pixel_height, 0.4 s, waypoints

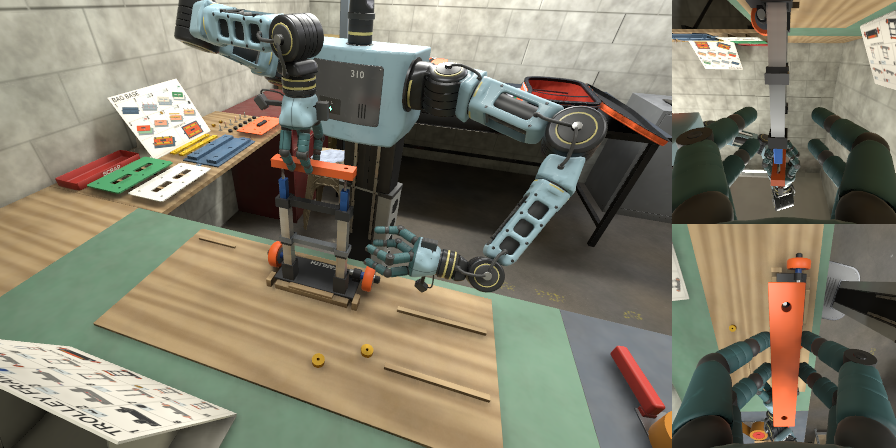R -59 280 603, 2 100 1, 30 -2 95, 22, tips 18 -17 130, 19 21 130, -19 20 131, -19 -18 131. L 97 444 538, -93 0 36, -36 0 -93, 51, tips 19 34 131, 19 -34 131, -19 -34 131, -19 34 131. Base. Camera 652, 1 58 81, 100 -3 0

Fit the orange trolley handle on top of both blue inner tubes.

R303167360500500500485t500513495i500477490m500476489r500523490 L375245209500500500501t500500500i500500500m500500500r500500500 B500500500
